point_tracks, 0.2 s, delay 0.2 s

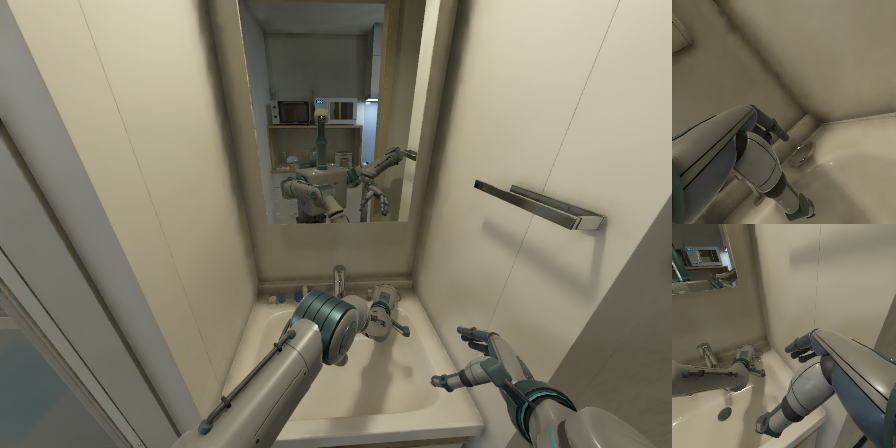R 208 233 399, -43 42 80, 70 -41 59, 93, tips 15 -10 122, 21 103 119, 4 105 123, -13 105 119, -28 101 98. L 208 283 847, 26 43 87, -30 89 -35, 54, tips 15 16 120, 21 -77 123, 5 -29 84, -8 -26 81, -16 -28 72. Camera 651, 0 -91 -42
0: (527.1, 358.1, 0.303)
1: (438.3, 379.8, 0.366)
2: (463.1, 331.8, 0.433)
3: (0.015, -0.010, 0.122)
4: (0.021, 0.103, 0.119)
5: (0.004, 0.105, 0.123)
6: (-0.013, 0.105, 0.119)
7: (-0.028, 0.101, 0.098)
10: (388.5, 293.0, 0.743)
11: (387.9, 308.0, 0.834)
12: (392.0, 288.3, 0.860)
13: (0.015, 0.016, 0.120)
14: (0.021, -0.077, 0.123)
15: (0.005, -0.029, 0.084)
16: (-0.008, -0.026, 0.081)
17: (-0.016, -0.028, 0.072)

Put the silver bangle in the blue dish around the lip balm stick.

0: (527.0, 358.0, 0.304)
1: (438.2, 379.7, 0.366)
2: (463.1, 331.8, 0.433)
10: (387.7, 295.4, 0.760)
11: (387.3, 309.8, 0.851)
12: (391.3, 290.4, 0.877)
16: (-0.008, -0.026, 0.078)
17: (-0.016, -0.028, 0.074)
